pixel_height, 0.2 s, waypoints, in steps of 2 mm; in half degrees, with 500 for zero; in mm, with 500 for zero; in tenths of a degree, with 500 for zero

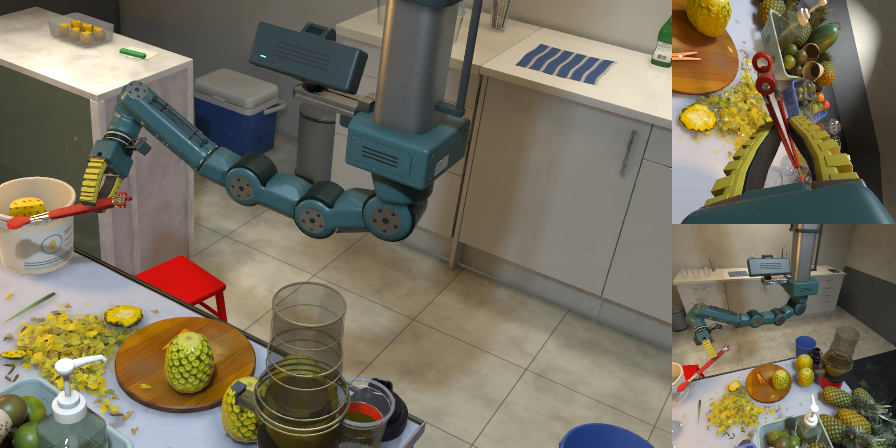R -416 879 1466, -19 54 -82, -33 -82 -47, 11. Base. Camera 1949, 4 51 86, 100 -8 0

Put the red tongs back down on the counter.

R094208528511490512498 B500500500
